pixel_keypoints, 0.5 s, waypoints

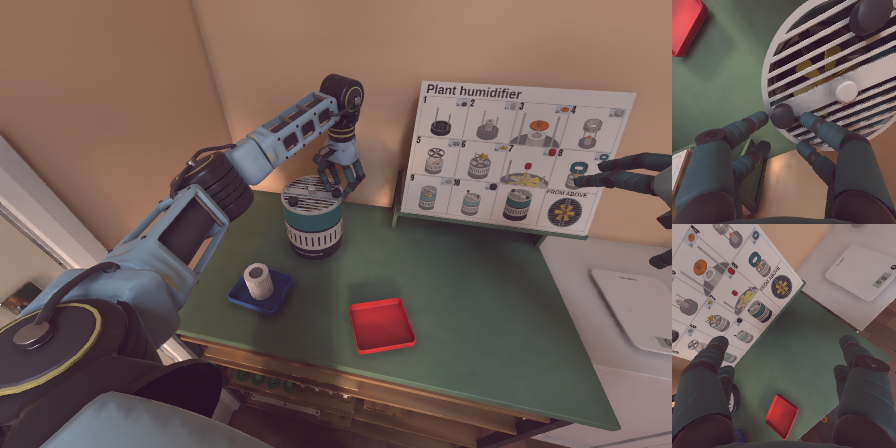R 394 -16 349, 24 14 96, 52 82 -25, 112, tips 19 -66 131, 19 66 131, -19 66 131, -19 -66 131. L 12 -96 676, 0 72 69, -80 -41 44, 31, tips 18 24 131, 19 -24 131, -19 -23 131, -19 23 131. Base. Head 32 44. Camera 1416, 0 -72 -69

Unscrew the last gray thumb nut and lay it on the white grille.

R885443500t500500500i500500500m500500500r500500500 L507384475510441492503460464t500500500i500499500m500499500r500501500 B500500500 E499500
